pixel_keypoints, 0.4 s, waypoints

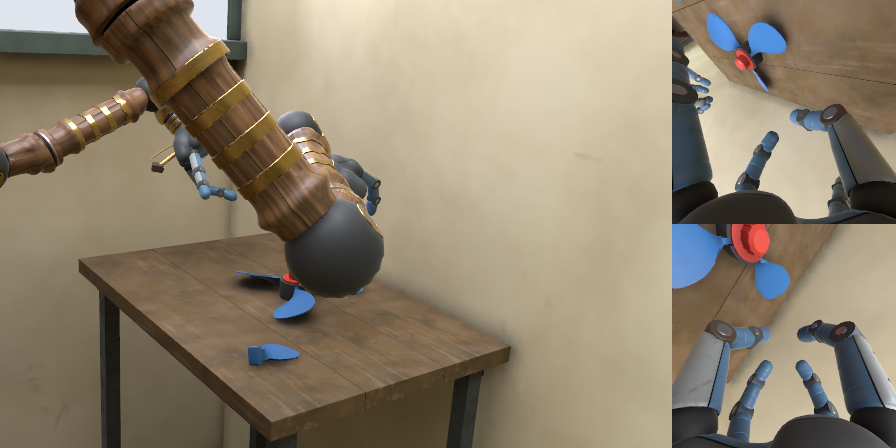R 36 -1 1406, 35 50 79, 69 -71 14, 60, tips 0 -40 179, 40 0 179, 1 40 179, -39 0 178. L -218 -84 1641, 68 74 0, -69 63 35, 31, tips 0 26 179, 146 0 157, 0 -25 179, -143 0 160. Base. Camera 550, 7 -96 -27

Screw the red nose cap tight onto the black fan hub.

R495449501504519502531478501t500500500i500500500m500500500r500501500 L366385501396453500408433501t500500500i500500500m500500500r497500497 B500500500
